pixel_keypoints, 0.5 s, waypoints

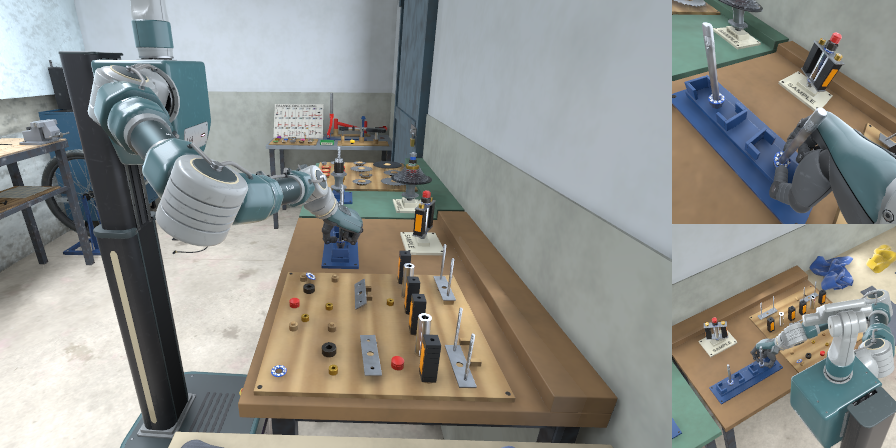R 13 47 968, -10 77 63, 95 -12 30, 10, tips 17 29 106, 18 63 108, 6 45 65, -10 42 58, -22 41 53. Base. Camera 440, 1 -92 -38

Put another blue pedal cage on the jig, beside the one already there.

R510473502500531503509528501t499500500i500499500m500500499r500500499l501500500 B500500500
